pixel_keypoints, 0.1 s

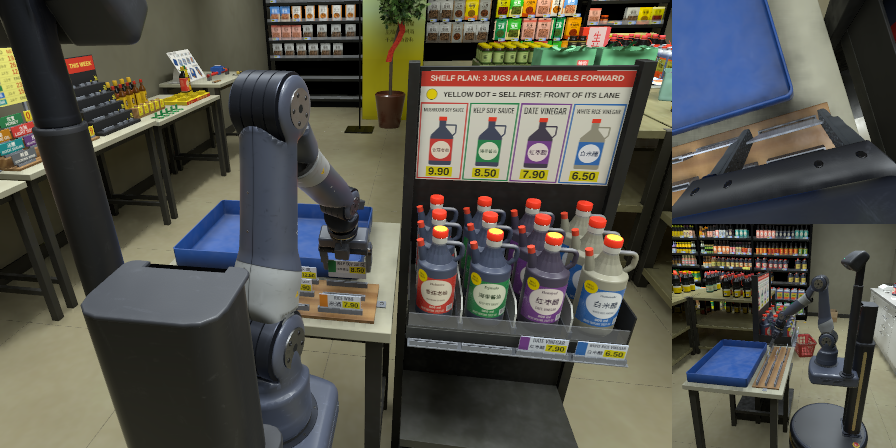R 28 102 1098, 9 68 73, 98 6 -17, 94. Base. Camera 642, -2 -90 -44

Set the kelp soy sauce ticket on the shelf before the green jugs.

R509498457492547460536551460
